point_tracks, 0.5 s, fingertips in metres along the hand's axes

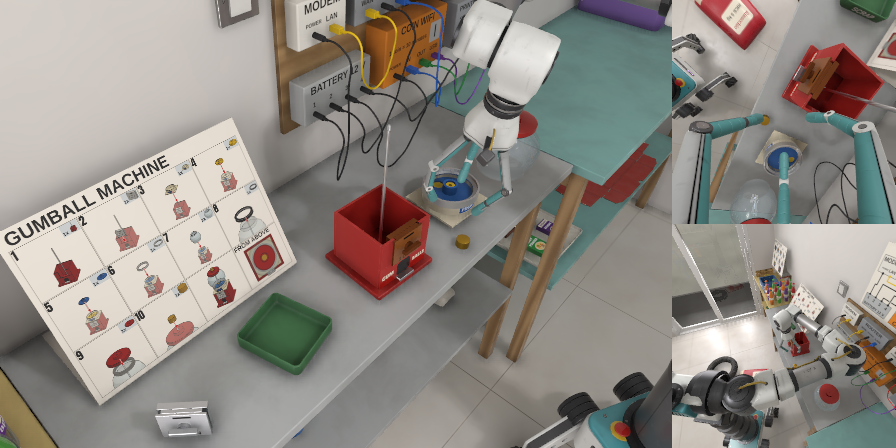R 216 -52 1005, -15 60 78, -66 -65 38, 73, tips 0 -42 200, 38 22 200, -37 22 199. Base. Camera 802, 0 -74 -68
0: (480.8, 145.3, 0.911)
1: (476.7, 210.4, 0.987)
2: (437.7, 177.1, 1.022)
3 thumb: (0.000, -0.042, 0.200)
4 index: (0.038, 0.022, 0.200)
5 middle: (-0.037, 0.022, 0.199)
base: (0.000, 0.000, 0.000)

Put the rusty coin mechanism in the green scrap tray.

0: (446.6, 162.3, 0.846)
1: (439.2, 225.4, 0.926)
2: (411.3, 200.8, 0.951)
3 thumb: (0.000, -0.028, 0.200)
4 index: (0.024, 0.013, 0.200)
5 middle: (-0.024, 0.014, 0.200)
